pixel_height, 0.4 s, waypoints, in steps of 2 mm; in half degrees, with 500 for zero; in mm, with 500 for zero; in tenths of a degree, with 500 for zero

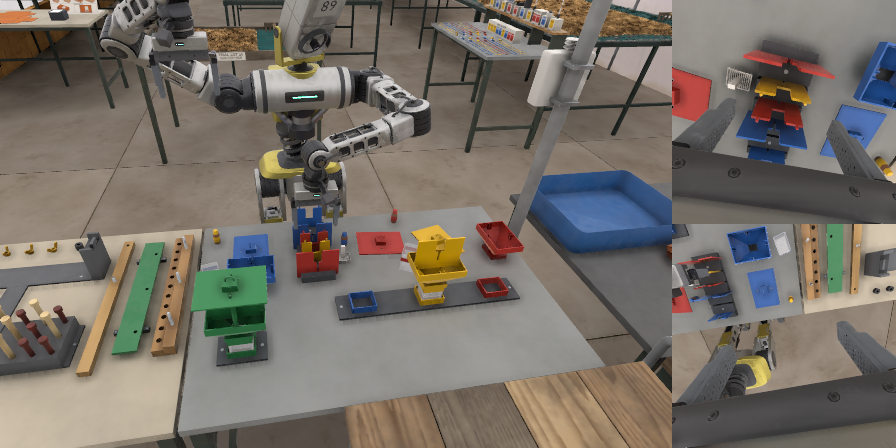R -329 334 921, 0 100 0, -97 0 -23, 110. L -38 681 880, 0 100 0, -99 0 -17, 100. Base. Camera 1651, 2 61 79, 100 -3 0

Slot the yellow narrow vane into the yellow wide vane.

R189090659 L315250432500500500500
